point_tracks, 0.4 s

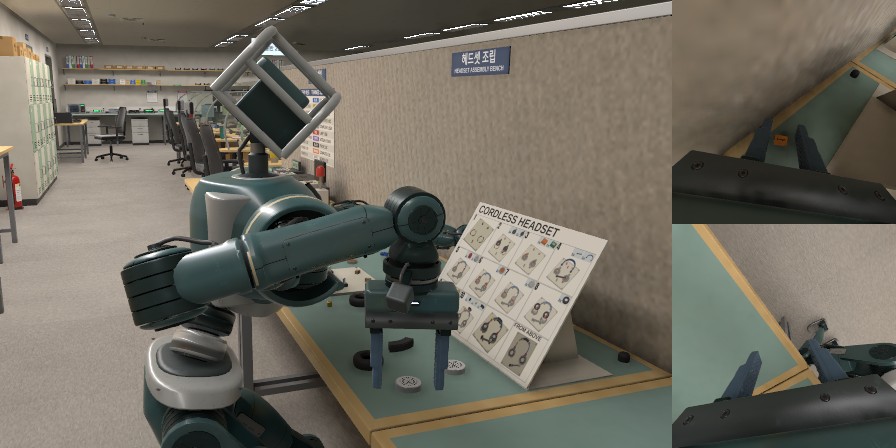R 90 193 774, -1 98 21, -100 -2 4, 66. L 476 172 1505, 68 64 -35, -56 15 -81, 33. Base. Camera 517, 0 -98 -21
0: (410.2, 284.9, 0.749)
1: (441.3, 377.3, 0.772)
2: (372.7, 375.4, 0.776)
10: (491.8, 260.9, 1.547)
11: (526.4, 296.2, 1.484)
12: (533.0, 290.8, 1.527)
base: (0.000, 0.000, 0.000)

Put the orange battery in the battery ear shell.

0: (410.2, 285.0, 0.749)
1: (441.3, 377.4, 0.772)
2: (372.7, 375.5, 0.776)
10: (491.5, 262.0, 1.549)
11: (526.1, 297.3, 1.486)
12: (532.6, 291.9, 1.528)
